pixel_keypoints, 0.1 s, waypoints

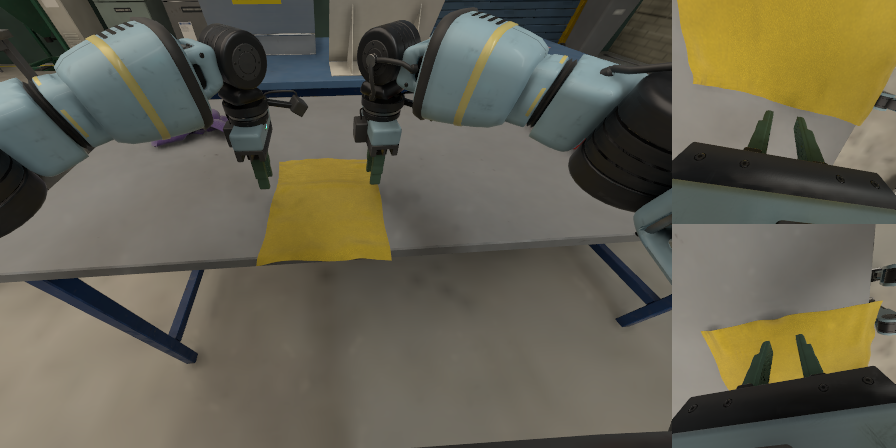R 78 -109 504, 1 66 75, 8 74 -66, 34. L -145 -97 495, 0 66 75, 6 75 -66, 30. Base. Head -3 48. Camera 374, 0 -67 -74

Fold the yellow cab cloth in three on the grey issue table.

R543335507534409505538432506 L415342507428439507432417506 B500500500 E497500
